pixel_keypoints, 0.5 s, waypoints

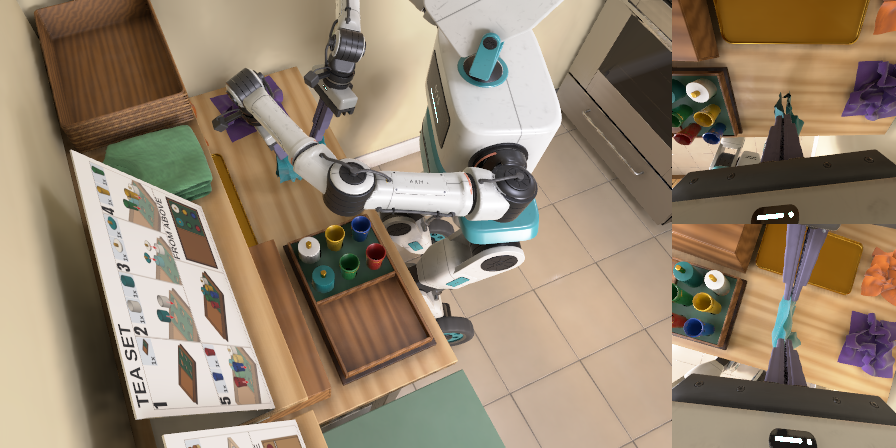R -48 -220 1324, -29 61 74, -53 -74 41, 2. L -134 -174 1297, 18 37 91, -53 -74 41, 3. Base. Camera 1230, 3 -49 -87

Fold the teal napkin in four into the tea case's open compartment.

R489298470480363471476358468 L435357457446393461451398464 B500500500
